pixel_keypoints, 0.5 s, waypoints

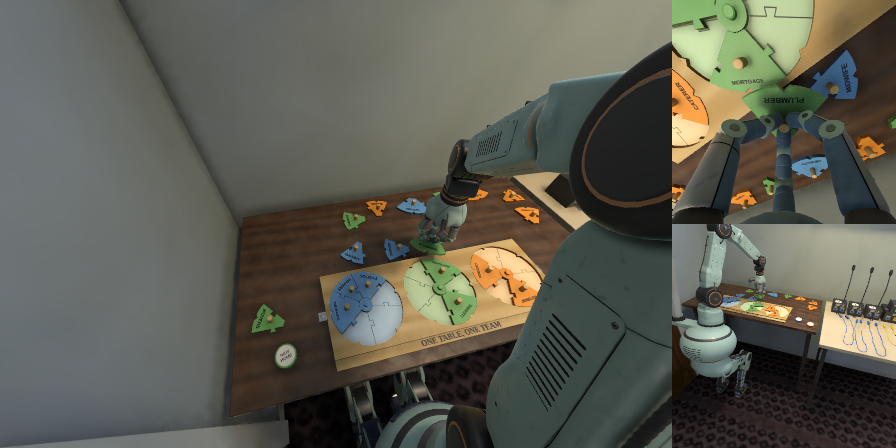R 270 35 634, 0 64 77, -58 -62 52, 7, tips 0 -11 146, 10 6 146, -11 6 146. Base. Head -13 50. Camera 1367, 0 -65 -76

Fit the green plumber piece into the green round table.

R610509405594557419591547417t500515491i480489486m520489487
